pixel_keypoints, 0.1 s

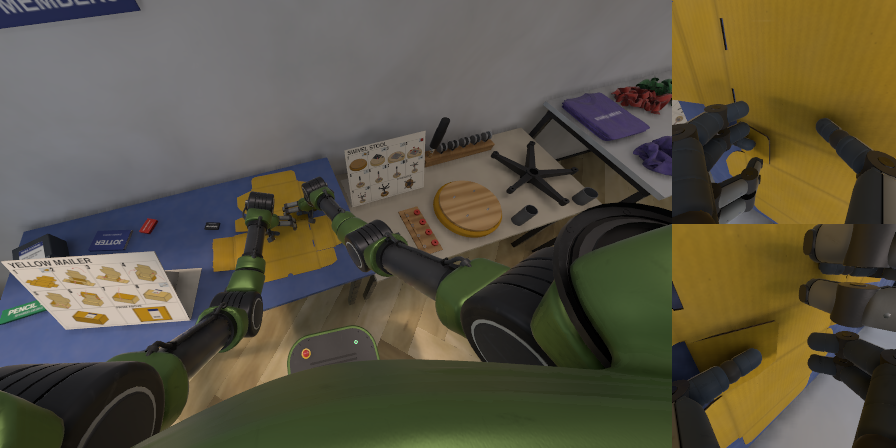R -188 -42 1024, -72 34 61, -65 -2 -76, 41, tips 0 -29 129, 12 29 130, -12 29 130. L -208 23 982, 41 27 87, -87 38 30, 66, tips 0 41 143, 12 -42 144, -12 -42 144. Base. Camera 903, 0 -49 -87

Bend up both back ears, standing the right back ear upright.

R478458476466477482452475472t500498501i500500500m500500500 L429498510439516512459502504t500519500i500500500m500500500 B500500500
